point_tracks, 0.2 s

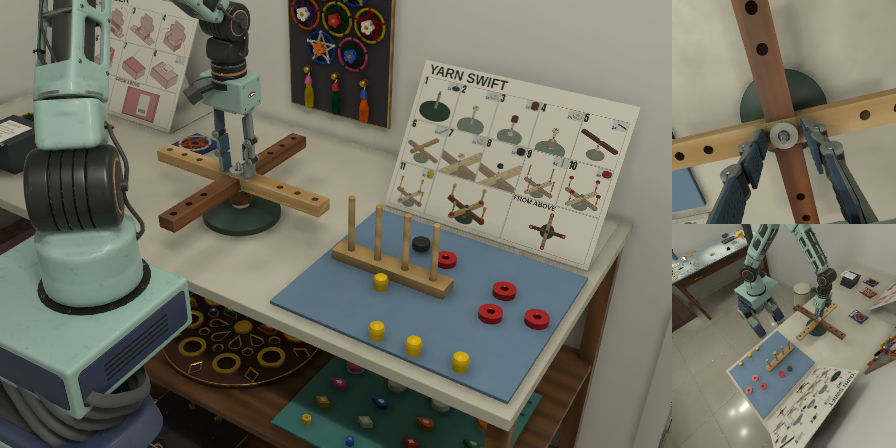R -189 -116 1510, 1 84 54, -85 -28 45, 46. Base. Camera 1610, 0 -84 -54
0: (231.1, 104.3, 1.445)
1: (249.8, 166.4, 1.495)
2: (222.6, 158.0, 1.525)
base: (0.000, 0.000, 0.000)

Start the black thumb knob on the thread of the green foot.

0: (233.3, 92.6, 1.430)
1: (252.1, 155.7, 1.481)
2: (224.5, 147.4, 1.510)
